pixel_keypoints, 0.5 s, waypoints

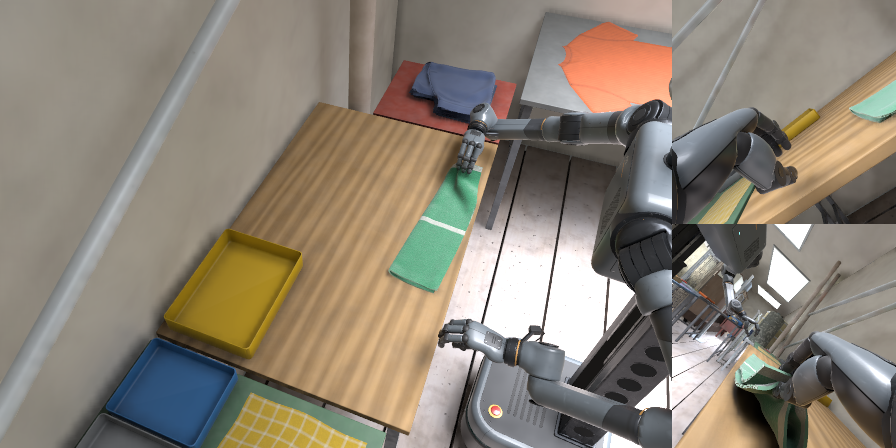R 426 -177 1696, -30 95 9, -29 0 -96, 1, tips 16 35 124, 24 52 125, 6 54 126, -13 48 121. L 283 281 1285, -59 32 74, 70 66 28, 25, tips 17 -26 123, 25 -68 124, 6 -68 124, -14 -67 121. Base. Camera 1234, 0 -66 -75

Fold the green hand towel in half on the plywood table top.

R642362492630416492630415497t505533485i499482492m500489494r500500500 L653658500621679501607661499t500500500i500500500m500500500r500500500 B500500500
